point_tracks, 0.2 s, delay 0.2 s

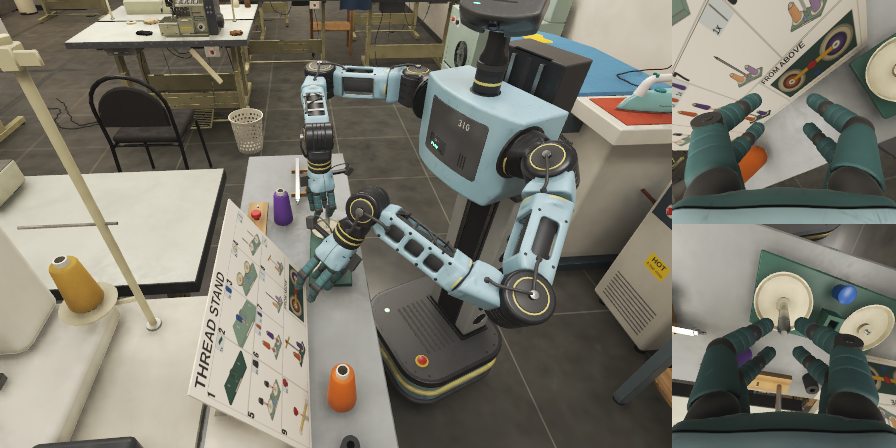R -41 -40 1045, 0 76 66, 33 62 -71, 21, tips 18 -18 131, 19 19 131, -19 18 131, -19 -18 131. L -45 129 803, -47 73 49, 51 -23 83, 46, tips 19 31 131, 19 -31 131, -19 -31 131, -19 31 131. Base. Camera 754, 1 -76 -66
0: (318.8, 171.7, 0.966)
1: (317.8, 204.1, 1.060)
2: (322.3, 212.9, 1.031)
3: (0.018, -0.018, 0.131)
4: (0.019, 0.019, 0.131)
5: (-0.019, 0.018, 0.131)
6: (-0.019, -0.018, 0.131)
10: (340.9, 243.7, 0.744)
11: (322.2, 278.3, 0.830)
12: (305.0, 289.7, 0.775)
13: (0.019, 0.031, 0.131)
14: (0.019, -0.031, 0.131)
15: (-0.019, -0.031, 0.131)
16: (-0.019, 0.031, 0.131)
base: (0.000, 0.000, 0.000)

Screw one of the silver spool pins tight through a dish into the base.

0: (324.1, 174.0, 0.958)
1: (317.8, 210.0, 1.039)
2: (332.2, 211.9, 1.033)
4: (0.019, 0.019, 0.132)
5: (-0.019, 0.017, 0.131)
10: (341.0, 243.6, 0.744)
11: (322.3, 278.3, 0.830)
12: (305.1, 289.6, 0.776)
